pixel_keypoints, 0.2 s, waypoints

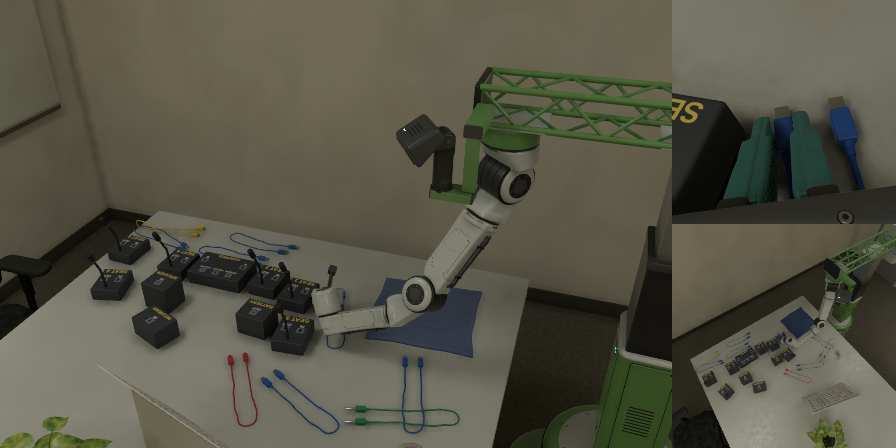R -21 230 2139, 4 2 100, 100 -1 -4, 16. Base. Camera 1314, -3 -86 -51

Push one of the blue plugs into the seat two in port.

R491608500489603500495602500 B500500500
